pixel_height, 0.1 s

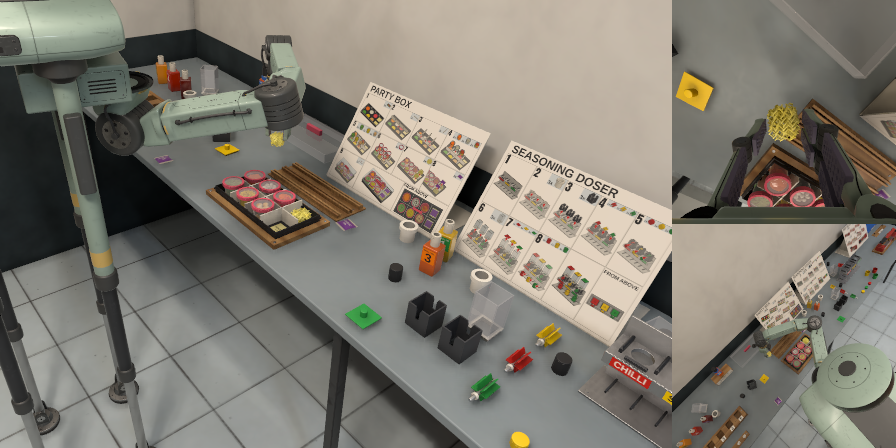R -123 707 1541, 0 100 0, 98 0 -22, 45. Base. Camera 819, 4 55 83, 100 -7 0

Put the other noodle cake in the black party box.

R277134122500519500498 B500500500
